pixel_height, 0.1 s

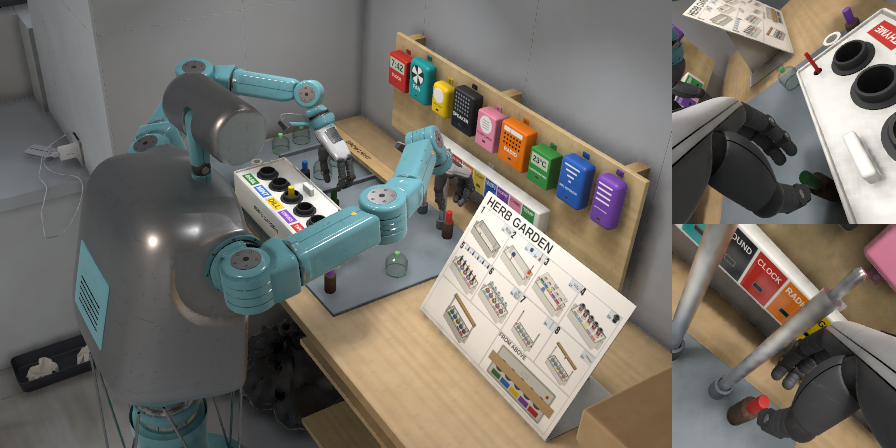R 284 1082 1672, 0 100 0, 86 0 51, 32, tips 15 23 124, 24 70 125, 6 70 125. L 9 1082 1759, 0 100 0, -71 0 70, 32, tips 15 -23 124, 24 -70 125, 7 -70 125. Base. Camera 1193, 1 57 82, 100 -1 0

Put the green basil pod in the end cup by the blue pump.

R450201110t500500500i500500500m500499500 L333181110500500500499t500498500i500501500m500501500
